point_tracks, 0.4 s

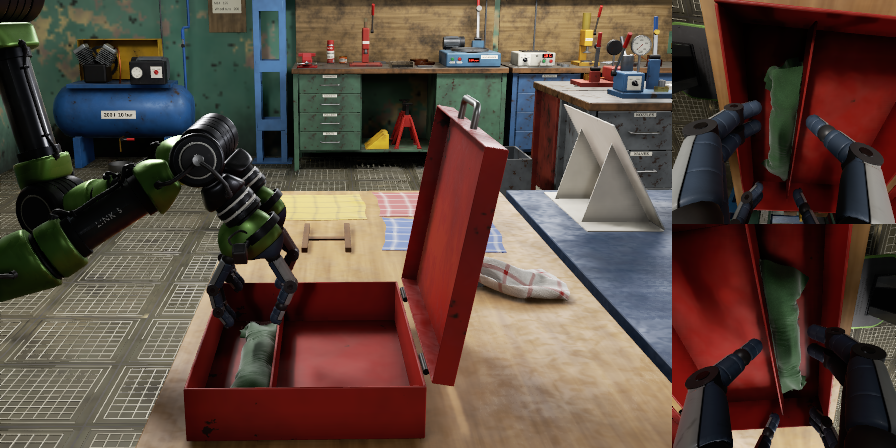R -119 129 1137, 0 96 27, -100 0 -1, 50, tips 0 -33 146, 12 34 147, -12 34 147. L -124 90 1276, 0 96 26, 100 0 0, 49, tips 0 33 146, 12 -33 147, -12 -33 147. Base. Camera 545, 0 -96 -27
0: (249.4, 232.4, 1.105)
1: (276.2, 312.6, 1.137)
2: (227.7, 312.8, 1.137)
3: (0.000, -0.033, 0.146)
4: (0.012, 0.034, 0.147)
5: (-0.012, 0.034, 0.147)
10: (256.0, 206.6, 1.244)
11: (279.6, 278.7, 1.276)
12: (236.7, 278.9, 1.276)
13: (0.000, 0.033, 0.146)
14: (0.012, -0.033, 0.147)
15: (-0.012, -0.033, 0.147)
base: (0.000, 0.000, 0.000)

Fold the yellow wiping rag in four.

0: (230.3, 212.5, 1.106)
1: (249.3, 293.2, 1.138)
2: (217.4, 293.1, 1.139)
3: (0.000, -0.016, 0.142)
4: (0.012, 0.019, 0.144)
5: (-0.012, 0.019, 0.144)
10: (238.5, 187.0, 1.266)
11: (255.4, 258.5, 1.297)
12: (226.6, 258.5, 1.298)
13: (0.000, 0.017, 0.141)
14: (0.012, -0.019, 0.144)
15: (-0.012, -0.021, 0.144)
